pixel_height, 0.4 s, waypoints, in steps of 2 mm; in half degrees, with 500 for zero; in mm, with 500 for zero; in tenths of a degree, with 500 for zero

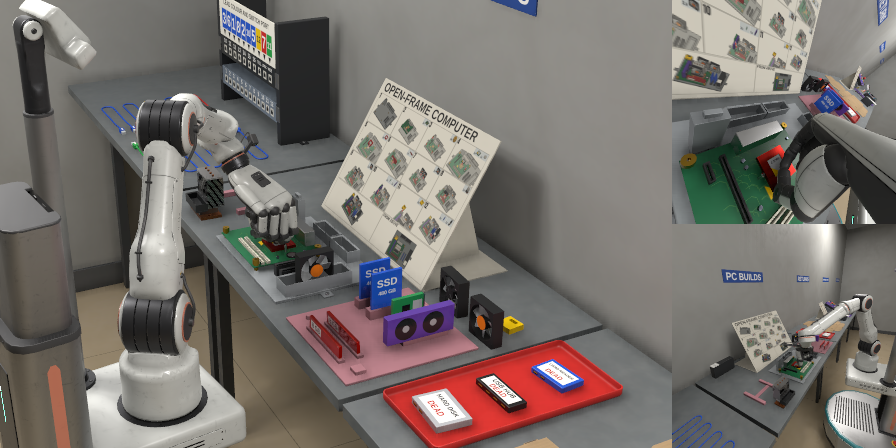R -147 1061 2168, 0 100 0, 84 0 -55, 0, tips 24 56 154, 27 74 156, 9 62 97, -14 58 87, -31 57 78. Base. Camera 1888, 0 42 91, 100 0 0

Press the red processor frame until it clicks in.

R272240418500500500501t500501499i500498499m500500500r500500500l501500500 B500500500
